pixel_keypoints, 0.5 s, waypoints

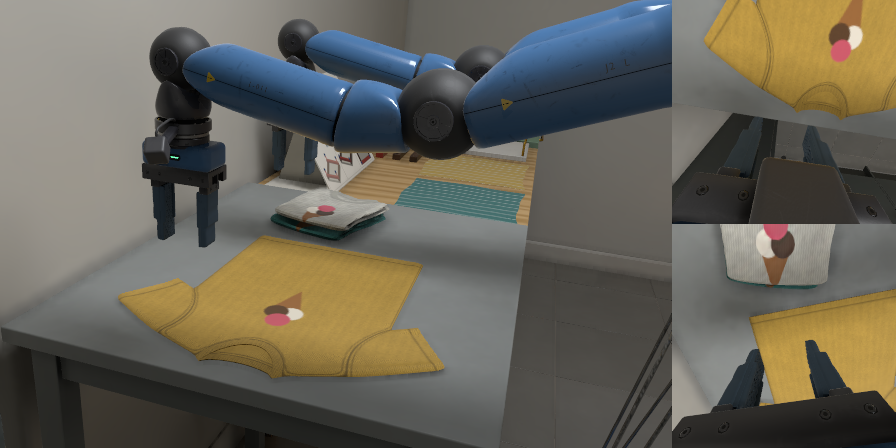R -78 -110 1202, -6 94 34, 95 16 -28, 50. L -198 11 853, -6 94 34, 95 16 -28, 50. Base. Camera 480, 6 -94 -34

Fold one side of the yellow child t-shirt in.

R458417538438501536472509537 L351517555 B500500500
